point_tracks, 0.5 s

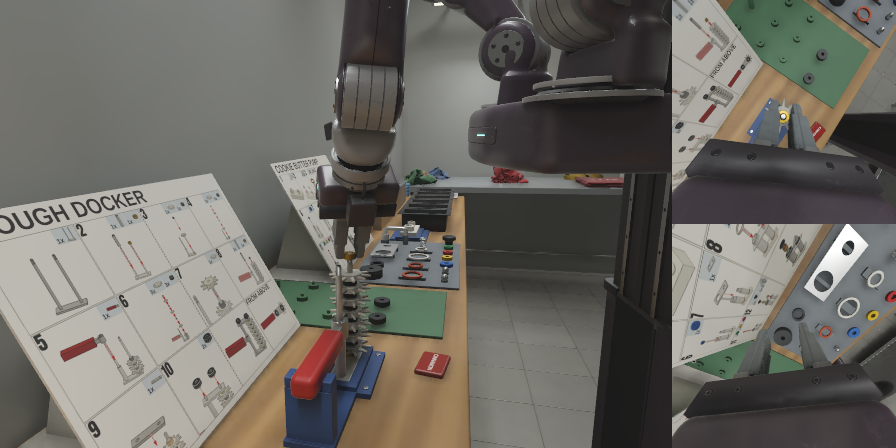R 56 -54 1085, 1 98 20, 89 -11 45, 41. L 18 30 627, -7 73 68, 99 -4 15, 17. Base. Camera 326, -2 -98 -19
0: (358.0, 149.6, 1.060)
1: (347.1, 201.4, 1.071)
2: (369.0, 199.3, 1.098)
10: (357.1, 175.4, 0.545)
11: (361.3, 244.0, 0.630)
12: (334.9, 245.3, 0.625)
base: (0.000, 0.000, 0.000)

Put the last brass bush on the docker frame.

0: (358.0, 149.6, 1.061)
1: (347.0, 201.4, 1.071)
2: (369.0, 199.3, 1.098)
10: (357.2, 191.0, 0.549)
11: (359.5, 257.3, 0.633)
12: (337.0, 258.5, 0.628)
